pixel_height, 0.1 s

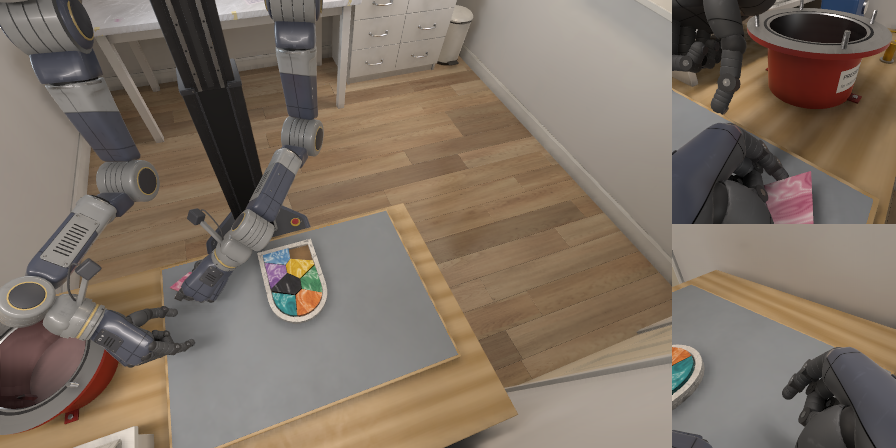R -285 659 163, 48 79 39, 64 0 -77, 40, tips 15 9 124, 15 84 125, 6 44 74, -10 40 66, -22 39 59. L -319 723 282, -57 79 22, 36 0 93, 30, tips 15 -14 124, 15 -75 126, 6 -43 70, -10 -41 62, -21 -40 56. Base. Camera 763, 3 85 53, 100 -4 0

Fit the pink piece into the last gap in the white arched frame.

R179327104500500500499t500500500i500500500m500500500l500500499 L187278062500493501485t500492499i501508499m500500497r500500497l500500498 B500500500
